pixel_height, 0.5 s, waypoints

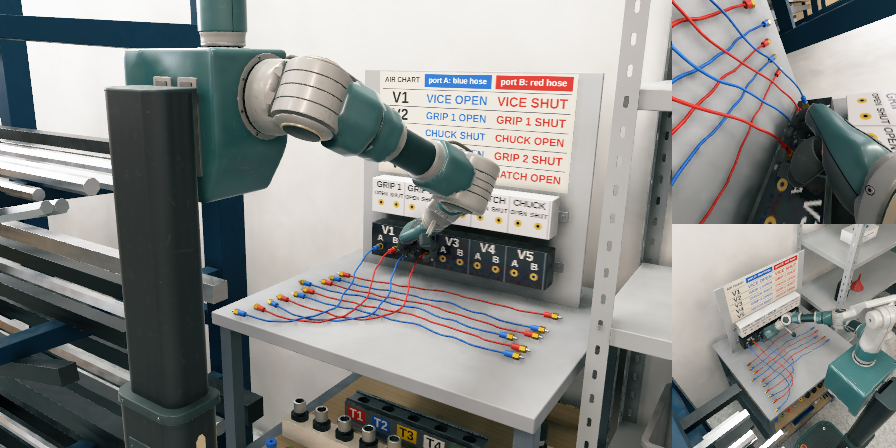R 212 492 1504, 28 86 41, -84 1 55, 8, tips 17 31 107, 18 64 108, 6 44 71, -10 40 64, -22 40 58. Base. Camera 562, 0 26 97, 100 0 0

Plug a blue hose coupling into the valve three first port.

R432257111499545502498t500501500i500498500m500500503r500500502l500500501 B499500500
